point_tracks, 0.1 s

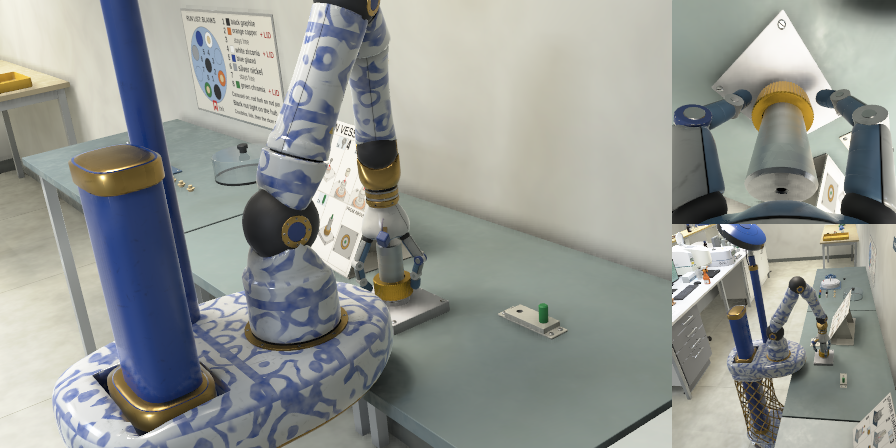R 103 99 1542, 13 93 36, -81 -11 57, 81, tips 0 -49 146, 42 24 147, -42 24 147. Base. Camera 715, -12 -93 -35
0: (383.7, 216.5, 1.499)
1: (414.3, 280.9, 1.513)
2: (367.8, 272.9, 1.570)
3: (0.000, -0.049, 0.146)
4: (0.042, 0.024, 0.147)
5: (-0.042, 0.024, 0.147)
base: (0.000, 0.000, 0.000)

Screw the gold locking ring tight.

0: (383.8, 216.4, 1.499)
1: (418.0, 275.4, 1.532)
2: (363.5, 278.0, 1.552)
4: (0.042, 0.025, 0.147)
